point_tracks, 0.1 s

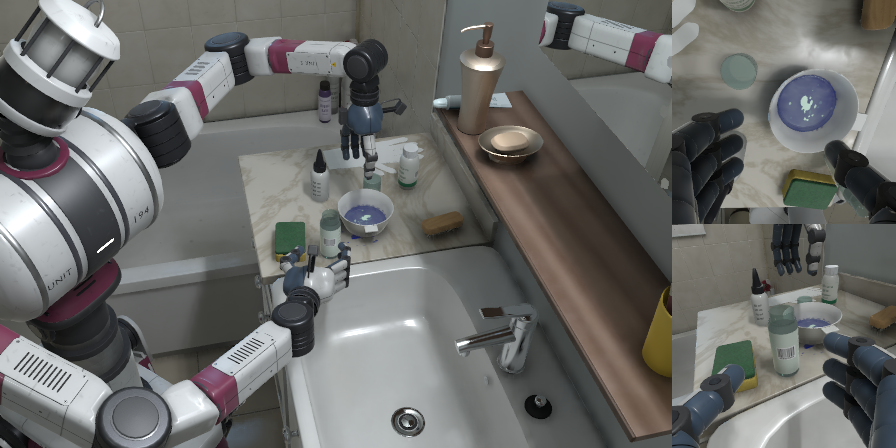R -31 61 1365, 17 -49 86, 98 13 -12, 65, tips 0 -42 145, 23 40 146, 0 40 146, -23 40 146. L 57 -137 1531, -1 81 59, 28 57 -77, 67, tips 0 43 145, 23 -41 146, 0 -42 147, -23 -42 147. Camera 1084, 1 -73 -68
0: (306.5, 289.3, 1.262)
1: (298.1, 251.3, 1.370)
2: (340.6, 257.4, 1.360)
3: (0.000, -0.042, 0.145)
4: (0.023, 0.040, 0.146)
5: (0.000, 0.040, 0.146)
6: (-0.023, 0.040, 0.146)
10: (362.9, 111.0, 1.461)
11: (367.4, 170.7, 1.498)
12: (355.1, 150.8, 1.565)
13: (0.000, 0.043, 0.145)
14: (0.023, -0.041, 0.146)
15: (0.000, -0.042, 0.147)
16: (-0.023, -0.042, 0.147)

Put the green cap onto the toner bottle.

0: (306.5, 289.3, 1.262)
1: (297.9, 251.3, 1.370)
2: (340.7, 257.4, 1.359)
3: (0.000, -0.043, 0.145)
4: (0.023, 0.041, 0.146)
5: (0.000, 0.041, 0.146)
6: (-0.023, 0.041, 0.146)
10: (367.3, 110.4, 1.478)
11: (377.3, 167.2, 1.525)
12: (353.5, 149.3, 1.580)
14: (0.023, -0.042, 0.146)
16: (-0.023, -0.042, 0.146)
